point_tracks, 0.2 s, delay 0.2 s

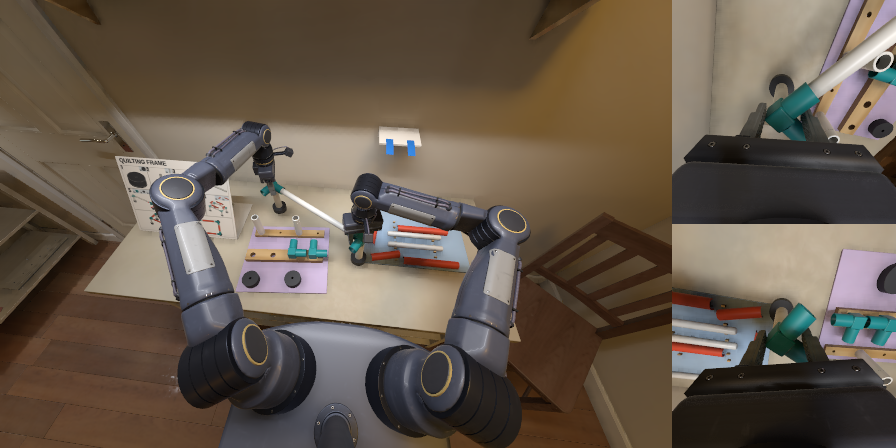R 78 51 733, 1 59 81, -99 12 -8, 50. L -243 -144 866, 0 58 81, 15 80 -58, 50. Base. Camera 780, 0 -58 -81
0: (362.0, 216.0, 0.635)
1: (369.2, 237.1, 0.735)
2: (348.3, 239.8, 0.730)
10: (264.1, 160.7, 0.768)
11: (272.0, 192.4, 0.846)
12: (272.2, 179.6, 0.886)
base: (0.000, 0.000, 0.000)

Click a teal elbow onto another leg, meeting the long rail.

0: (357.5, 214.1, 0.638)
1: (363.5, 235.3, 0.738)
2: (345.6, 237.6, 0.733)
10: (263.6, 160.4, 0.768)
11: (271.7, 191.2, 0.848)
12: (272.0, 180.2, 0.882)
